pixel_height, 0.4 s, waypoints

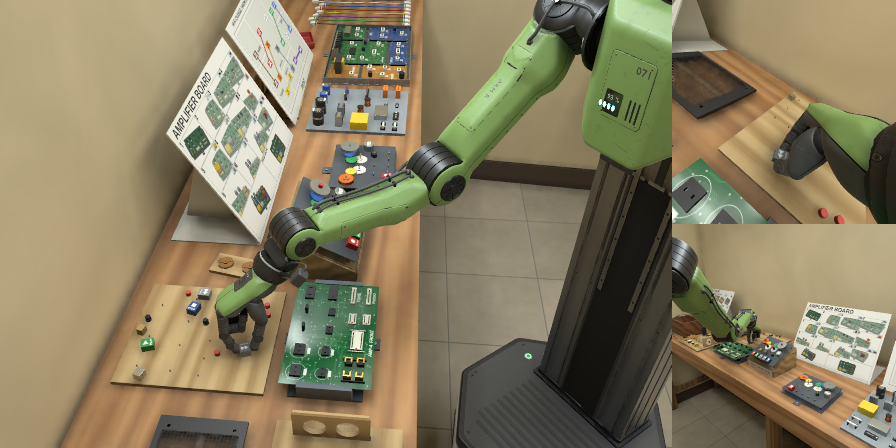R -177 869 719, 4 97 -24, -99 0 -15, 6, tips 15 32 124, 15 62 125, 7 44 71, -10 41 63. Base. Camera 894, -1 64 77, 100 2 0

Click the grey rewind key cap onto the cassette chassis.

R244344023473528499499t500500500m500500500r500500500 B500500500
